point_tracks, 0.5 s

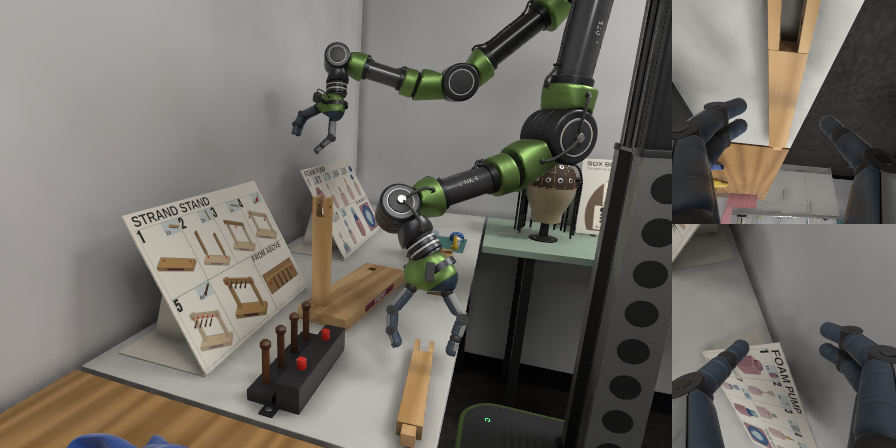R -81 -243 1243, -59 77 25, -68 -64 36, 70, tips 0 -44 145, 12 43 147, -12 43 147. L 148 199 731, -13 98 -14, 96 9 -26, 73, tips 0 45 146, 12 -45 147, -12 -45 147. Base. Camera 442, 3 -97 -25
0: (331.4, 103.4, 1.213)
1: (317.4, 147.5, 1.226)
2: (296.7, 129.6, 1.259)
3: (0.000, -0.044, 0.145)
4: (0.012, 0.043, 0.147)
5: (-0.012, 0.043, 0.147)
10: (429.9, 270.1, 0.747)
11: (451.0, 345.5, 0.719)
12: (395.2, 336.4, 0.743)
13: (0.000, 0.045, 0.146)
14: (0.012, -0.045, 0.147)
15: (-0.012, -0.045, 0.147)
base: (0.000, 0.000, 0.000)

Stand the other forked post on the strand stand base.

0: (331.5, 103.4, 1.213)
1: (317.5, 147.5, 1.227)
2: (296.7, 129.6, 1.259)
4: (0.012, 0.044, 0.147)
5: (-0.012, 0.044, 0.147)
10: (427.0, 293.4, 0.742)
11: (442.6, 369.3, 0.716)
12: (396.7, 361.0, 0.736)
13: (0.000, 0.038, 0.146)
14: (0.012, -0.036, 0.147)
15: (-0.012, -0.036, 0.147)
